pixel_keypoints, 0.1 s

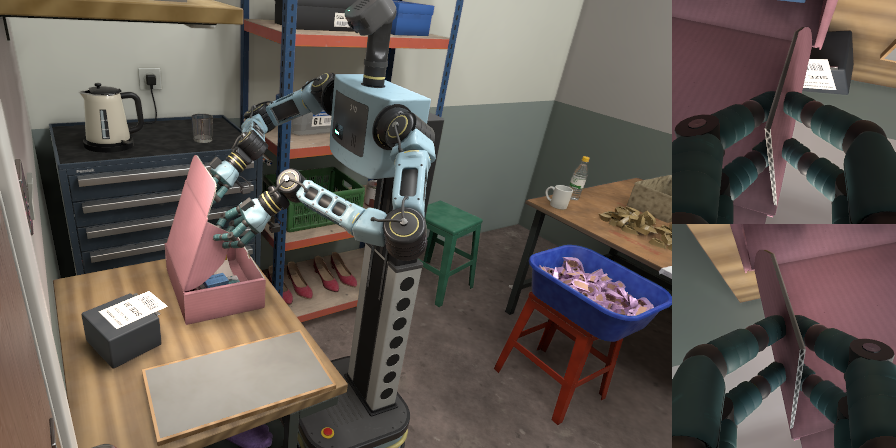R -385 -66 1369, -65 74 -18, 49 23 -84, 0, tips 19 -5 130, 19 9 131, -19 9 131, -19 -5 130. L -281 37 1191, -81 59 7, 40 63 -66, 0, tips 19 5 130, 19 -8 131, -19 -9 131, -19 5 129. Base. Camera 823, 9 -89 -45

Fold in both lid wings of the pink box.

R406439529372474516375476516t500517491i500476486m500476485r500520489 L440500536399535521397527521t500484492i500526485m500523486r500482490
